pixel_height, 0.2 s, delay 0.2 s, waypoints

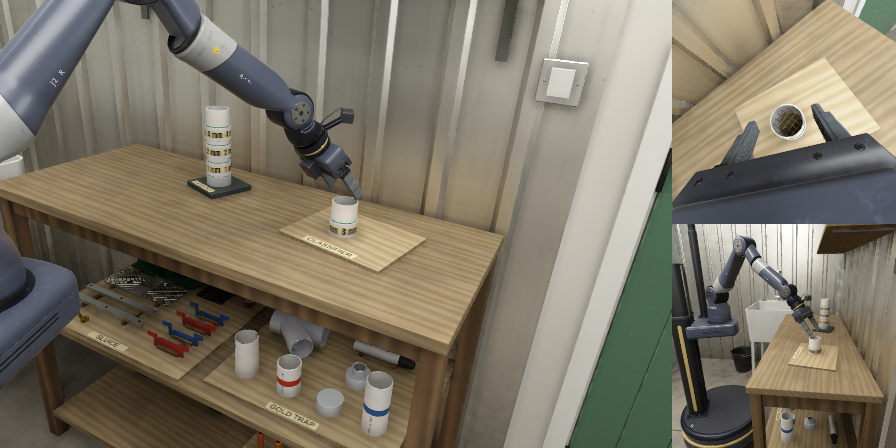R 40 372 1006, 50 78 38, 62 -1 -79, 78. Base. Camera 490, 3 42 91, 100 -7 0

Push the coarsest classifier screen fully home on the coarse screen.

R345199087499499501500 B500500500
